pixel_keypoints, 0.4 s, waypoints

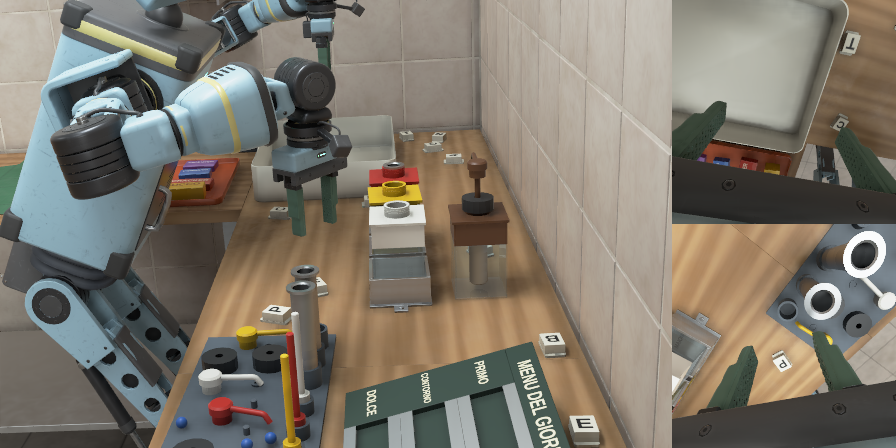R -32 -4 1418, 6 94 34, -67 29 -68, 56. L -25 -359 2203, 6 94 33, -4 33 -94, 110. Base. Camera 684, -6 -94 -33

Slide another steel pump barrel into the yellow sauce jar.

R459392464485500464446522465 B500500500
